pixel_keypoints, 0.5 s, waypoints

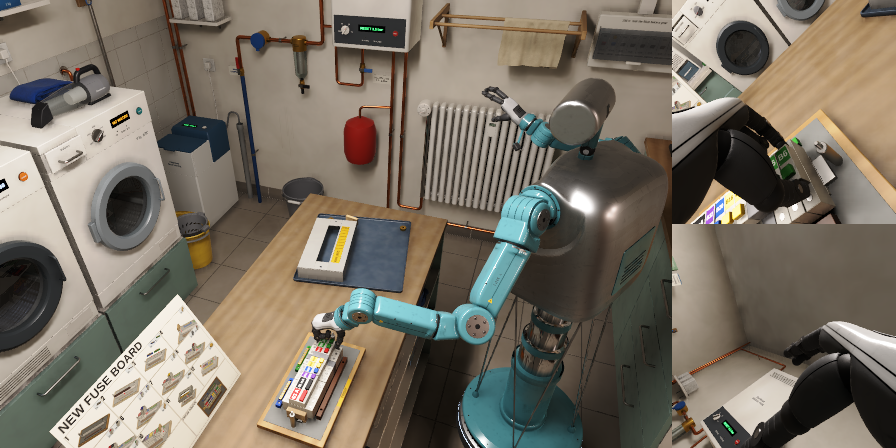R 562 -429 1807, -51 -29 81, -43 -73 -53, 96, tips 15 -12 123, 21 106 124, 4 106 125. L -23 333 1398, 2 80 60, 93 20 -30, 22, tips 15 -20 124, 16 -73 125, 5 -40 64. Base. Camera 2014, -3 -81 -58

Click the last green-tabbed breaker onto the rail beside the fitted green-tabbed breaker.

R678328500t500500500i500500500m500500500 L489619489500668488483661490t500504500i500497500m500500500 B500500500
